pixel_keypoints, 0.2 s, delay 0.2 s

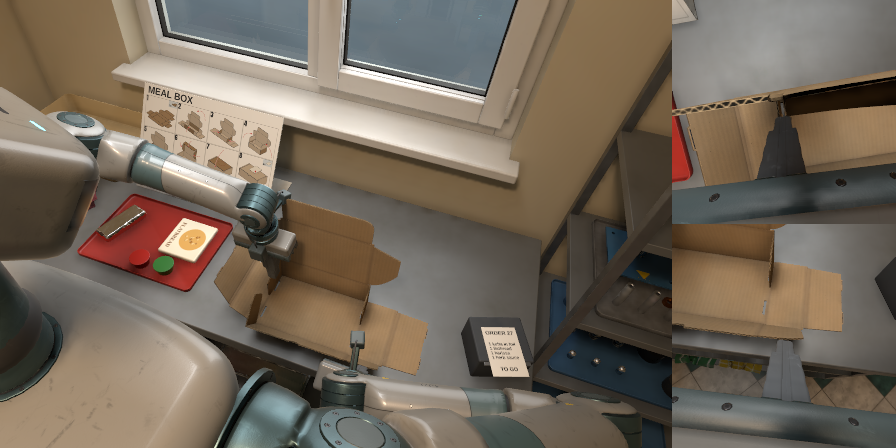R 51 303 941, 15 16 98, 94 28 -19, 0. L -148 113 1094, 2 57 82, 94 28 -21, 0. Base. Camera 968, 5 -68 -73

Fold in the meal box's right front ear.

R524726558524715550533719550 L430537509440579507432575507 B500500500
